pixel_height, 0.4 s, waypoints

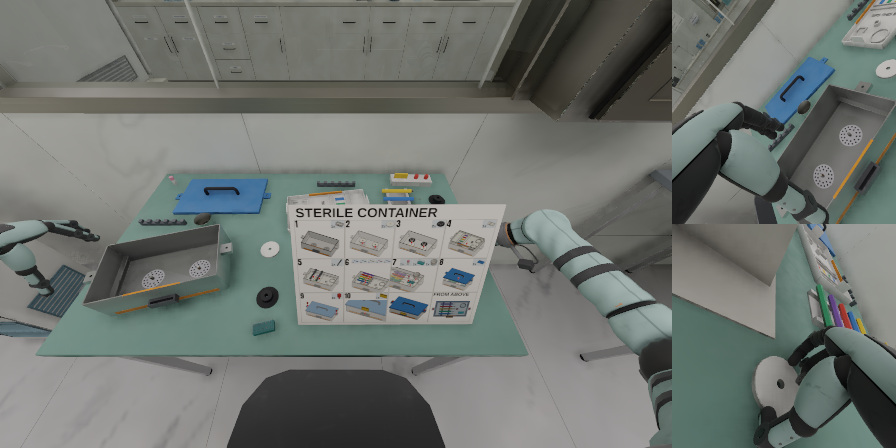R 378 579 346, 0 100 0, -87 0 49, 33, tips 12 7 93, 13 68 91, 5 37 57. L -440 329 182, 0 100 0, 0 0 -100, 81, tips 13 10 103, 18 -89 104, 3 -90 105. Base. Head 0 44. Camera 580, 0 78 62, 100 0 0

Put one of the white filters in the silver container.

R463252007500500500484t501506499i500494499m500500499 L069261251500500500500 B500500500
